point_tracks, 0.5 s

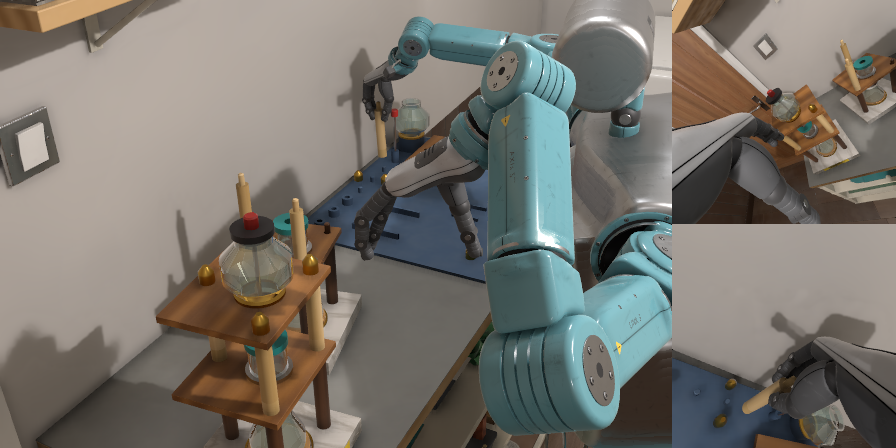R 101 -250 1853, 6 86 50, -65 -35 67, 12, tips 15 34 124, 24 61 126, 6 62 125. L 95 24 908, 6 87 50, 98 3 -17, 96, tips 15 12 123, 21 -106 124, 4 -106 125. Base. Camera 878, -6 -87 -50
0: (377.6, 62.8, 1.793)
1: (384.1, 115.3, 1.842)
2: (374.3, 111.7, 1.864)
3: (0.015, 0.034, 0.124)
4: (0.024, 0.061, 0.126)
5: (0.006, 0.062, 0.125)
10: (419.4, 146.9, 0.848)
11: (472.7, 246.7, 0.898)
12: (368.7, 242.9, 0.918)
13: (0.015, 0.012, 0.123)
14: (0.021, -0.106, 0.124)
15: (0.004, -0.106, 0.125)
base: (0.000, 0.000, 0.000)

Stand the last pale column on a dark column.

0: (367.1, 65.8, 1.673)
1: (372.7, 121.1, 1.726)
2: (365.6, 118.8, 1.739)
3: (0.018, 0.057, 0.115)
4: (0.022, 0.049, 0.121)
5: (0.006, 0.052, 0.120)
10: (419.4, 147.0, 0.848)
11: (472.7, 246.8, 0.898)
12: (368.7, 243.0, 0.918)
